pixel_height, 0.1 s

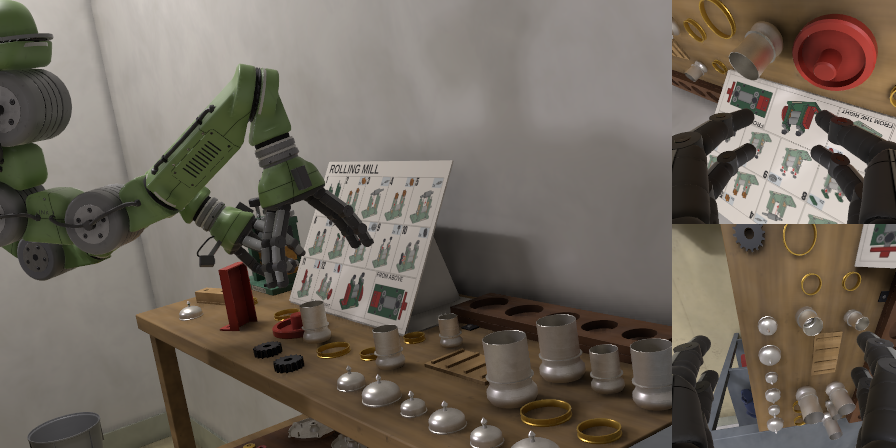R -68 246 1221, 20 98 -5, 84 -14 52, 126, tips 18 -74 147, 18 74 147, -18 74 147, -18 -74 147. L -140 305 1504, 73 68 -6, -32 43 84, 54, tips 19 35 147, 18 -35 147, -18 -35 147, -18 35 147. Base. Camera 430, -3 16 99, 98 17 0

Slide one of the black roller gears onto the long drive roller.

R318257183500500500500i500500500m500500500r500500500 L278283102518532491499t500500500i500500500m500500500r500500500 B500500500
